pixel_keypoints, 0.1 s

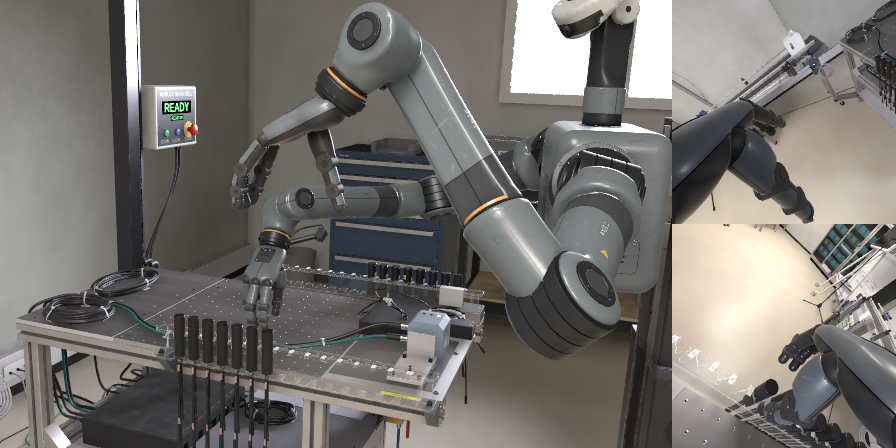R -136 182 1372, -3 98 21, -34 18 -92, 56, tips 16 11 123, 27 83 124, 6 83 124, -13 40 67. L -54 -31 864, -3 98 21, 97 8 -21, 96, tips 17 13 122, 29 -106 123, 6 -107 125, -18 -107 121. Base. Camera 570, 3 -98 -21

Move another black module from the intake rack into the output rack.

R432554501439633498424648505t500507500i499494500m500494500r500500500 L458318500 B500500500
